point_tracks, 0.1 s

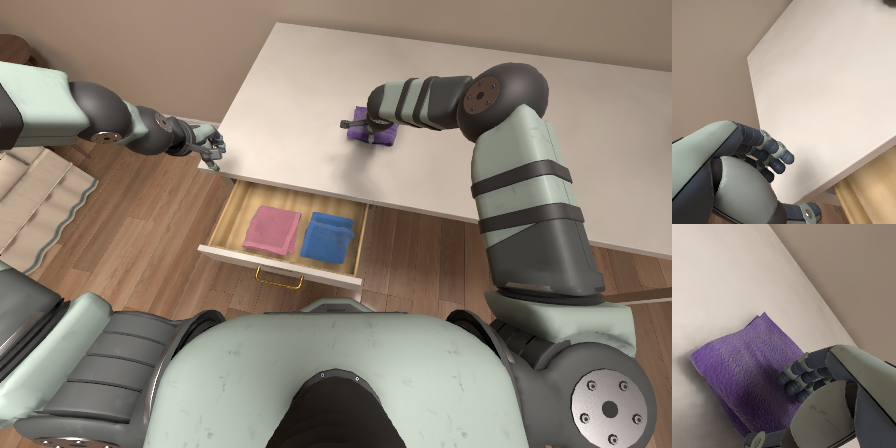R 112 -282 737, 1 32 95, 20 -93 31, 50, tips 12 8 105, 18 71 105, 3 71 105, -11 71 102. L -277 -155 566, 0 42 91, 0 91 -42, 40, tips 13 -13 104, 18 -66 105, 4 -66 105, -10 -66 102. Base. Head 0 66. Camera 1396, 0 -40 -91
0: (377.5, 99.0, 0.624)
1: (369.8, 140.0, 0.727)
2: (373.3, 121.5, 0.748)
3: (0.012, 0.008, 0.105)
4: (0.018, 0.071, 0.105)
5: (0.003, 0.071, 0.105)
6: (-0.011, 0.071, 0.102)
10: (188.9, 114.6, 0.457)
11: (214.4, 167.3, 0.553)
12: (219.6, 146.8, 0.578)
13: (0.013, -0.013, 0.104)
14: (0.018, -0.066, 0.105)
15: (0.004, -0.066, 0.105)
16: (-0.010, -0.066, 0.102)
base: (0.000, 0.000, 0.000)
head: (-0.001, 1.150)

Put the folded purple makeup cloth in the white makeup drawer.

0: (376.8, 103.4, 0.635)
1: (369.2, 143.1, 0.738)
2: (372.7, 124.6, 0.760)
3: (0.013, 0.008, 0.105)
5: (0.003, 0.071, 0.106)
10: (189.0, 114.6, 0.456)
11: (214.4, 167.3, 0.553)
12: (219.7, 146.7, 0.578)
13: (0.013, -0.012, 0.105)
